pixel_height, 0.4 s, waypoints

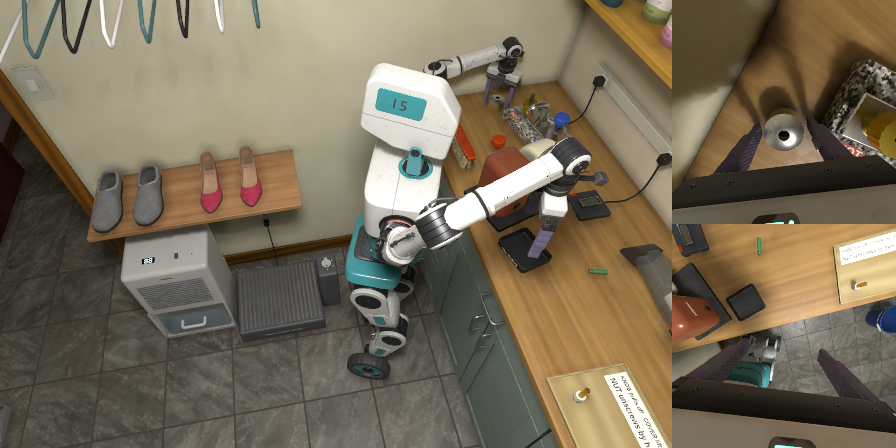R 448 963 683, 0 100 0, -23 0 -97, 128. L 608 1287 1568, 0 100 0, 79 0 -62, 83. Base. Camera 1310, -4 80 60, 100 5 0

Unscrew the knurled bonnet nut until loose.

R533229347 L496100036500504500500 B500500500
